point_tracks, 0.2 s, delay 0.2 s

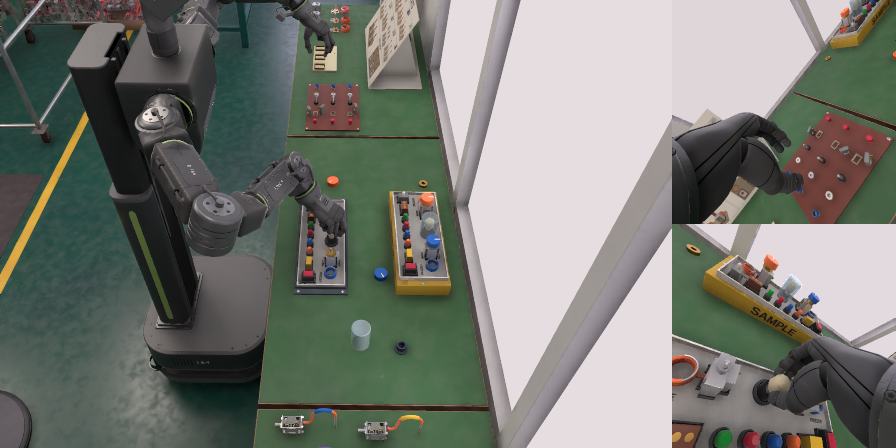R -11 13 1396, 1 68 74, 93 27 -26, 18, tips 12 23 105, 20 53 106, 5 54 105, -8 34 53, -17 33 48. L -54 -525 1708, -1 68 73, -96 -20 17, 36, tips 13 -15 105, 20 -64 106, 6 -64 105, -9 -34 55, -18 -33 50. Base. Camera 1090, 1 -68 -74
0: (329.9, 193.7, 1.307)
1: (323.5, 226.2, 1.401)
2: (337.7, 230.4, 1.391)
3: (0.012, 0.023, 0.105)
4: (0.020, 0.053, 0.106)
5: (0.005, 0.054, 0.105)
6: (-0.008, 0.034, 0.053)
7: (-0.017, 0.033, 0.048)
10: (316.4, 12.4, 1.620)
11: (308.2, 48.7, 1.713)
12: (326.0, 51.4, 1.703)
13: (0.013, -0.015, 0.105)
14: (0.020, -0.064, 0.106)
15: (0.006, -0.064, 0.105)
16: (-0.009, -0.034, 0.055)
17: (-0.018, -0.033, 0.050)
base: (0.000, 0.000, 0.000)

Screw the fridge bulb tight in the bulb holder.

0: (329.8, 193.8, 1.307)
1: (323.7, 226.5, 1.400)
2: (336.8, 230.4, 1.391)
3: (0.012, 0.025, 0.105)
5: (0.005, 0.053, 0.105)
10: (316.0, 12.2, 1.619)
11: (307.8, 48.6, 1.712)
12: (325.7, 51.3, 1.702)
13: (0.012, -0.014, 0.105)
